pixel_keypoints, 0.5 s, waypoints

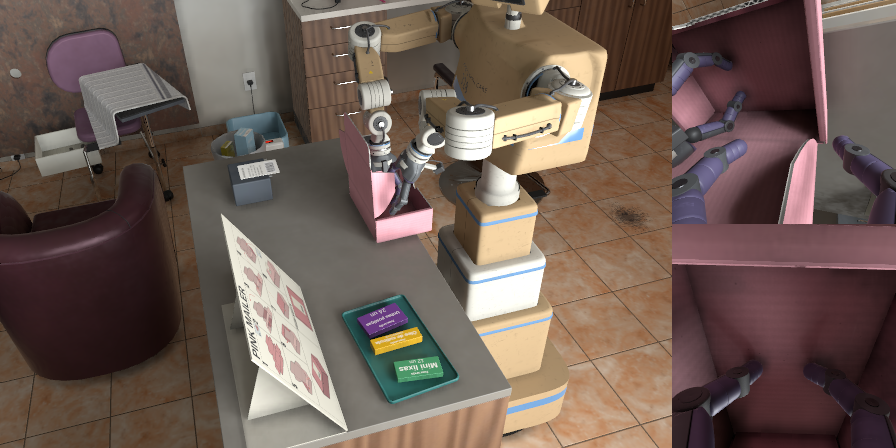R 136 -60 1756, 11 91 40, 96 -20 19, 37, tips 0 -28 146, 0 25 146. L 139 -76 1604, -37 61 71, 11 78 -62, 78, tips 0 53 145, 0 -42 146. Base. Camera 1924, -5 -79 -61

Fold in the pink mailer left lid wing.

R538414478531479478554472479t500498500i500505501 L583437469576510469568473471t500491501i500499500 B500500500
